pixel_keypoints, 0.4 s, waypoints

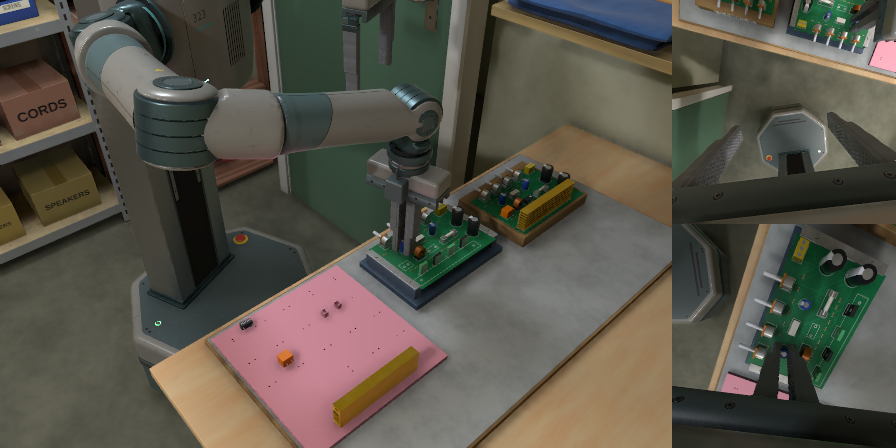R 118 36 1037, 3 77 64, 81 36 -47, 11. L 63 -282 1107, 2 77 64, -47 57 -67, 128. Base. Camera 753, -2 -77 -64

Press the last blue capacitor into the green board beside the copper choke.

R569457511561535507570542512 L534177500 B500500500
